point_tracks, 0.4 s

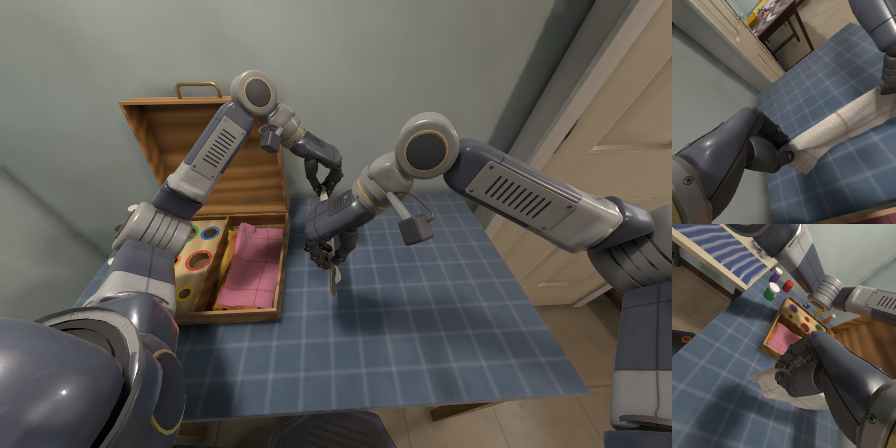R -8 64 416, 0 70 72, -100 2 -1, 0, tips 16 43 123, 22 56 125, 4 55 124, -13 51 122, -28 53 109. L -26 -77 553, 0 70 72, -99 9 -8, 0, tips 15 -37 125, 21 -51 126, 4 -49 127, -13 -47 122, -28 -90 109. Base. Head 14 46. Camera 532, 0 -69 -72
0: (329.4, 208.6, 0.329)
1: (336.4, 259.2, 0.416)
2: (324.9, 259.4, 0.415)
3: (0.016, 0.043, 0.123)
4: (0.022, 0.056, 0.125)
5: (0.004, 0.055, 0.124)
6: (-0.013, 0.051, 0.122)
7: (-0.028, 0.053, 0.109)
10: (321.6, 141.4, 0.467)
11: (319.6, 190.4, 0.552)
12: (328.2, 189.7, 0.554)
13: (0.015, -0.037, 0.125)
14: (0.021, -0.051, 0.126)
15: (0.004, -0.049, 0.127)
16: (-0.013, -0.047, 0.122)
17: (-0.028, -0.090, 0.109)
base: (0.000, 0.000, 0.000)
head: (0.248, 0.800)

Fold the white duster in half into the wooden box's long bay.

0: (330.6, 209.2, 0.329)
1: (337.2, 259.7, 0.416)
2: (325.8, 259.9, 0.415)
3: (0.017, 0.051, 0.119)
4: (0.021, 0.049, 0.122)
5: (0.004, 0.053, 0.123)
10: (322.0, 141.7, 0.468)
11: (319.9, 190.5, 0.553)
12: (328.4, 189.9, 0.555)
13: (0.016, -0.055, 0.119)
14: (0.020, -0.041, 0.122)
15: (0.005, -0.042, 0.123)
16: (-0.013, -0.047, 0.121)
